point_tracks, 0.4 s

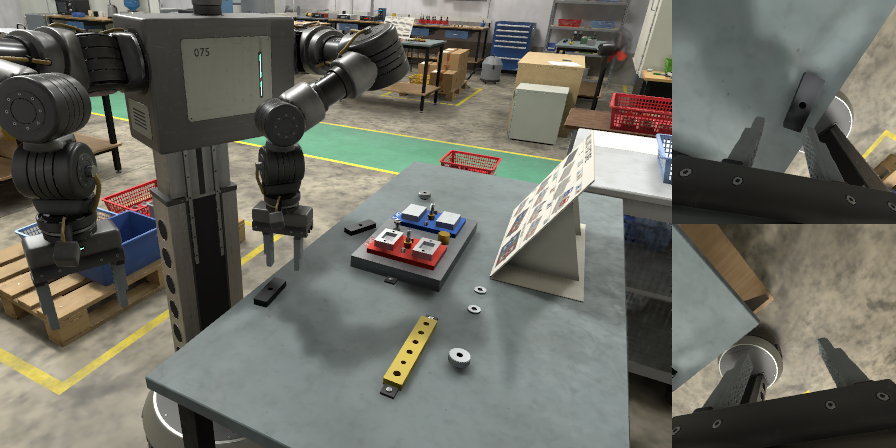R -354 121 691, -3 90 43, -79 24 -56, 80. L -106 76 983, -2 90 43, -97 -13 21, 48. Base. Camera 1422, 3 -90 -44
0: (70.3, 232.4, 0.640)
1: (124.1, 295.8, 0.720)
2: (48.4, 319.8, 0.663)
10: (281.5, 206.6, 0.931)
11: (267.3, 258.2, 0.990)
12: (298.8, 263.0, 0.976)
base: (0.000, 0.000, 0.000)

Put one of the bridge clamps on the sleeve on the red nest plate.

0: (70.4, 232.4, 0.640)
1: (124.2, 295.7, 0.720)
2: (48.6, 319.8, 0.663)
10: (267.8, 217.1, 0.926)
11: (254.9, 267.2, 0.989)
12: (284.6, 274.4, 0.967)
